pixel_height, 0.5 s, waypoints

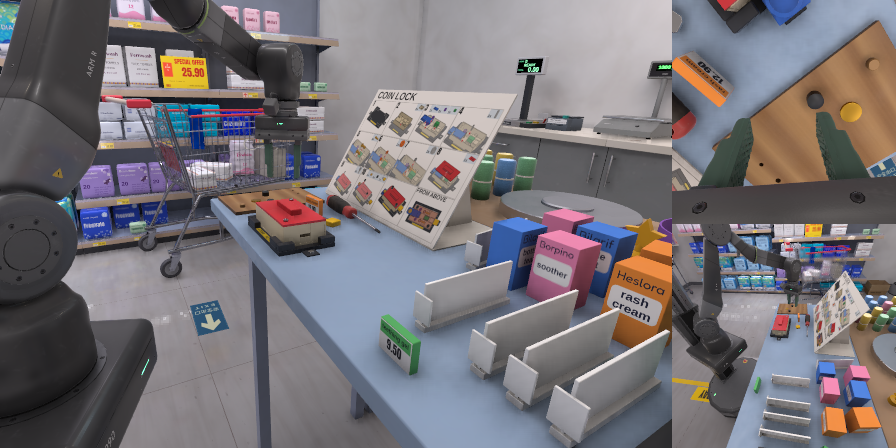R -112 181 854, 0 100 0, -100 0 5, 48. Base. Camera 266, 1 33 94, 100 -3 0

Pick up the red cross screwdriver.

R335175081500437500500 B500500500
